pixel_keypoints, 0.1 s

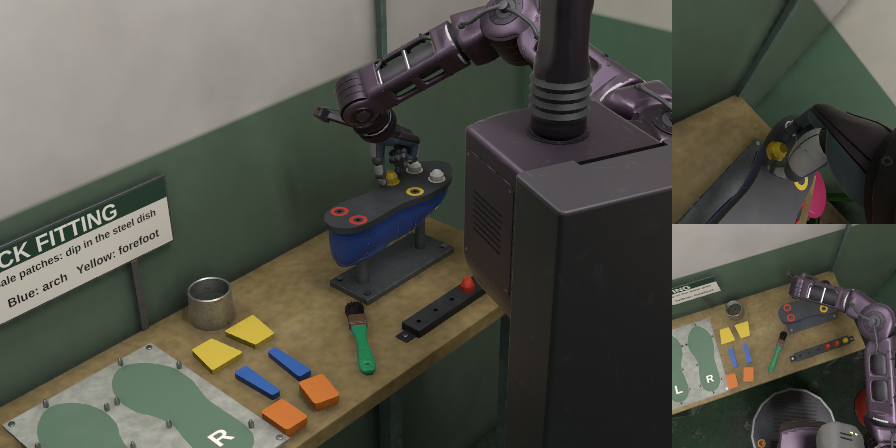R 91 -81 1712, 5 86 50, 60 -43 67, 18, tips 13 18 104, 13 60 105, 6 37 57, -8 34 50, -18 34 45. Base. Camera 959, -5 -86 -50

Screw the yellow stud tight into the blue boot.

R553326500548433499560417502t500500500i499501500m500499504r500500502l500499503 B500500500
